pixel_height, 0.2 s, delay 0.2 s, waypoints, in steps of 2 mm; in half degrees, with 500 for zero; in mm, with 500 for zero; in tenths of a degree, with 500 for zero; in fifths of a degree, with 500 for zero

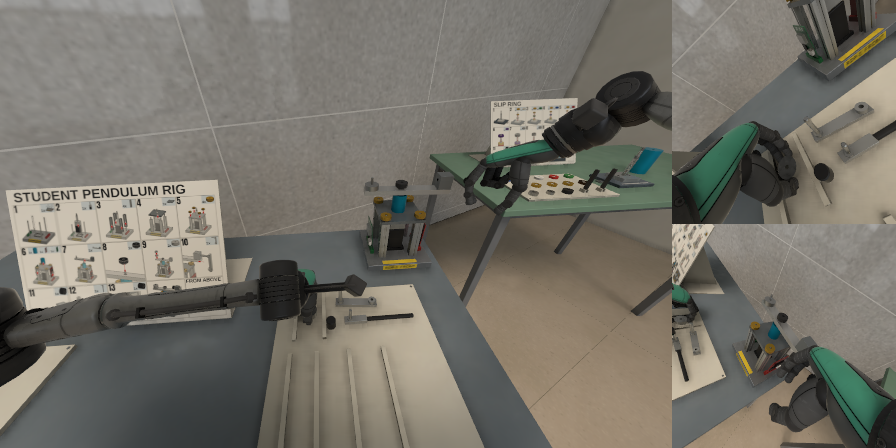R 302 237 405, -15 98 -12, -61 0 79, 38, tips 15 20 124, 24 73 126, 6 73 125, -9 40 66, -22 39 59. L -70 426 294, 0 100 0, 7 0 -100, 28, tips 15 -22 124, 24 -66 125, 6 -66 125, -10 -40 66, -21 -39 60. Base. Head 6 21. Camera 1210, -1 57 82, 100 3 0

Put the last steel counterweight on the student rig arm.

R484202487500500499501t501500500i500501500m500499499r500500500l500500500 L307305398499501500482t501484496i498508498m500508497r500500497l500500497 B500500500
